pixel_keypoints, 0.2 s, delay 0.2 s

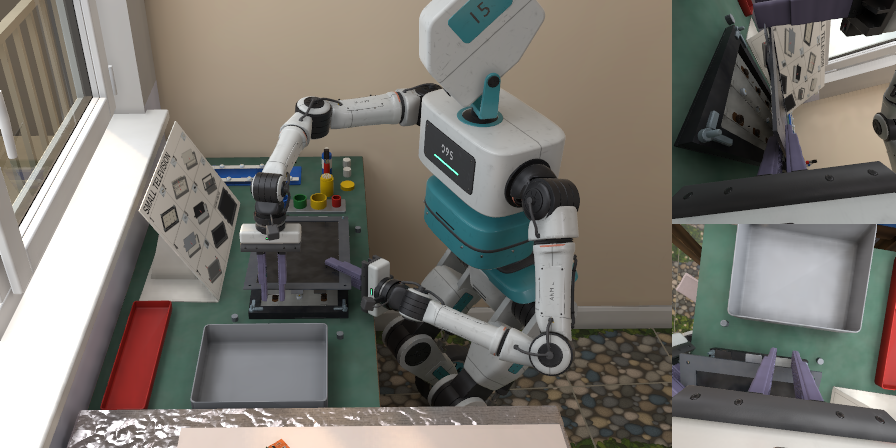R -140 157 1714, 0 90 43, -100 0 0, 27. L -10 100 1831, -71 -30 64, -1 -90 -43, 7. Base. Camera 1949, -1 -82 -58

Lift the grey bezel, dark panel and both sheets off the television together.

R435532501450603500424603500 L531586500495555501495566499 B500500500
